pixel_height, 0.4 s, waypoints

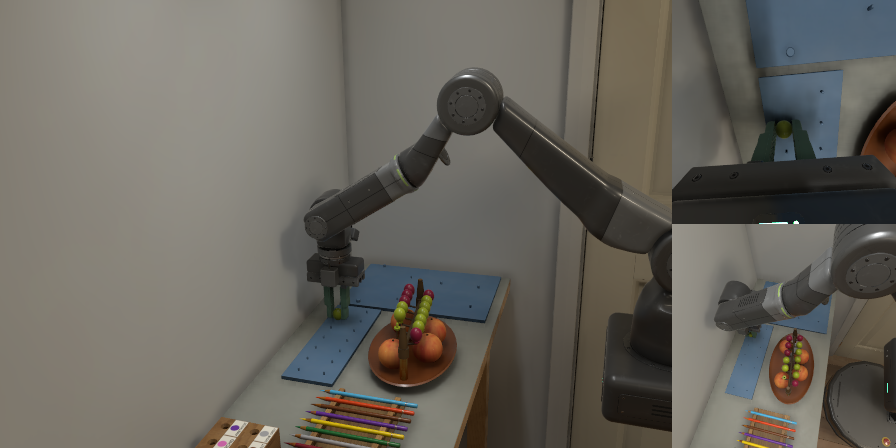R -29 678 1338, 0 100 0, 94 0 -35, 20. Camera 703, -2 34 94, 100 5 0

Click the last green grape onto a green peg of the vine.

R336301049500500500480
